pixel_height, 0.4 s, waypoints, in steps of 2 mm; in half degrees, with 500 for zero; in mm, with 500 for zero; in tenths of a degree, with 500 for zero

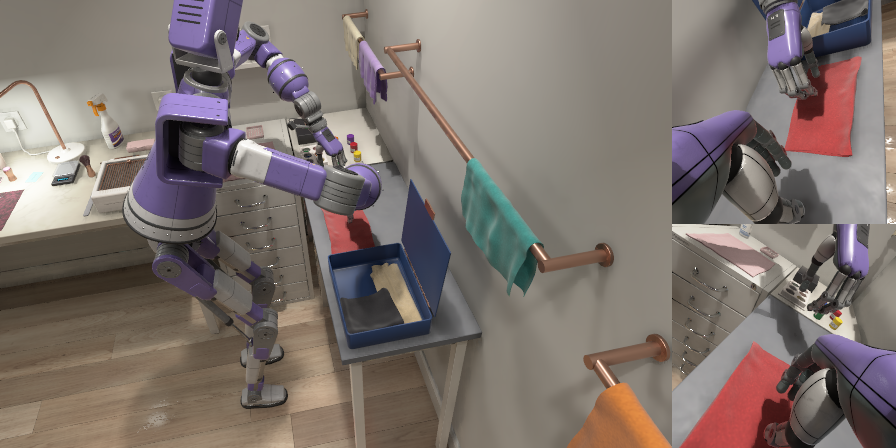R -21 969 1167, -7 100 -1, -17 0 99, 36, tips 15 22 125, 21 72 125, 4 72 125, -12 73 121. L -85 919 1357, -11 99 8, -78 -13 61, 36, tips 15 -21 125, 21 -72 125, 4 -72 125, -12 -73 122. Base. Camera 1757, -4 65 76, 100 6 0

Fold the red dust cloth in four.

R347225368500500500499r500500500 L327167419t500500500i500500500 B500500500
